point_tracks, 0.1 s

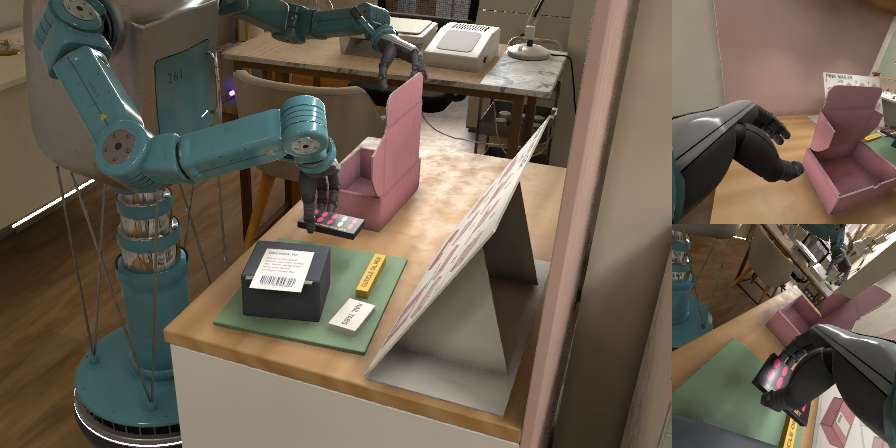R -29 -16 1244, -1 89 46, 32 -44 84, 50, tips 15 9 124, 21 75 125, 4 74 126. L 133 -303 1606, -21 91 -36, -92 -6 39, 41, tips 15 -19 125, 21 -75 126, 5 -74 125. Base. Camera 1486, 1 -88 -47
0: (317.8, 147.3, 1.188)
1: (310.7, 222.9, 1.214)
2: (324.8, 205.1, 1.273)
3: (0.015, 0.009, 0.124)
4: (0.021, 0.075, 0.125)
5: (0.004, 0.074, 0.126)
10: (405.8, 38.8, 1.649)
11: (382.9, 84.1, 1.617)
12: (409.5, 83.6, 1.594)
13: (0.015, -0.019, 0.125)
14: (0.021, -0.075, 0.126)
15: (0.005, -0.074, 0.125)
base: (0.000, 0.000, 0.000)

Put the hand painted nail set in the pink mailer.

0: (311.7, 128.4, 1.206)
1: (306.1, 201.3, 1.239)
2: (317.8, 188.2, 1.285)
3: (0.016, 0.024, 0.123)
4: (0.021, 0.066, 0.123)
5: (0.004, 0.069, 0.124)
10: (405.7, 38.7, 1.649)
11: (382.8, 84.1, 1.617)
12: (409.4, 83.6, 1.594)
15: (0.005, -0.075, 0.125)
